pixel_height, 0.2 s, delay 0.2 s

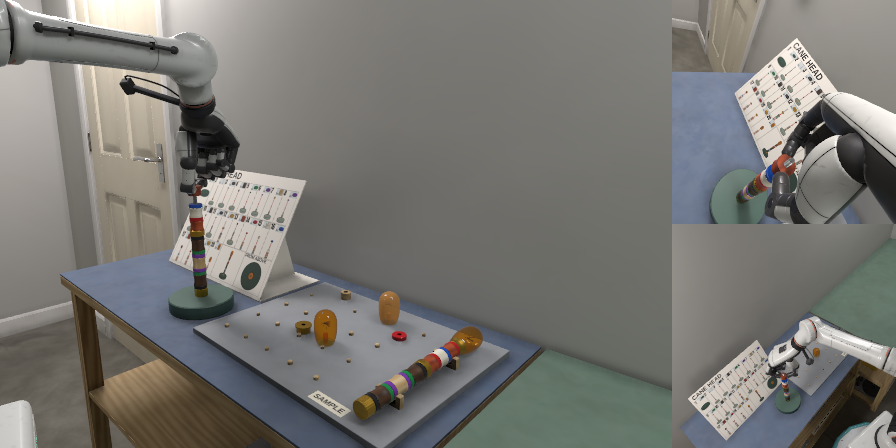R -295 175 975, -11 99 -2, 4 2 100, 11, tips 24 42 154, 25 86 156, 9 64 89, -14 60 79, -31 59 72. Base. Camera 429, 0 24 97, 100 0 0

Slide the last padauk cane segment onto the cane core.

R196203234500500500489t501505499i501494498m500500500r500500500l501500500 B500500500
